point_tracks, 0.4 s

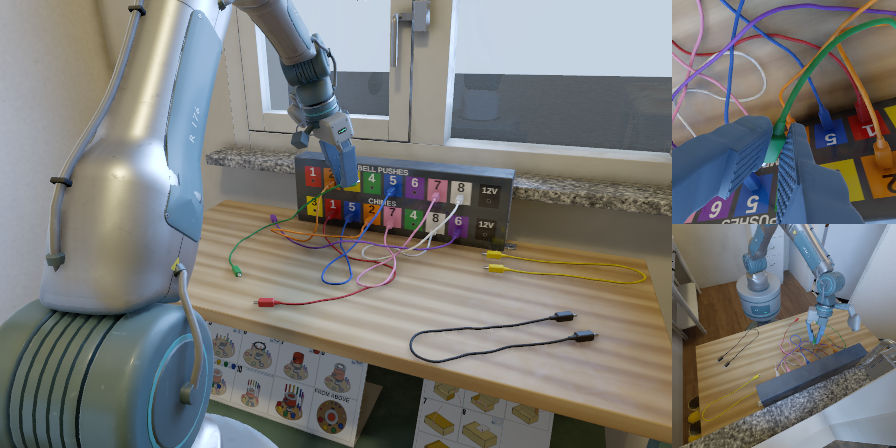R 18 -89 965, 29 79 54, -50 -36 79, 10. Base. Camera 460, -3 -91 -40
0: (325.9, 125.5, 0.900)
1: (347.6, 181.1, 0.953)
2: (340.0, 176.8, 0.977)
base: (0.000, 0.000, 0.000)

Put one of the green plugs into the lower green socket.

0: (384.7, 132.4, 0.897)
1: (401.7, 185.1, 0.960)
2: (393.0, 184.2, 0.972)
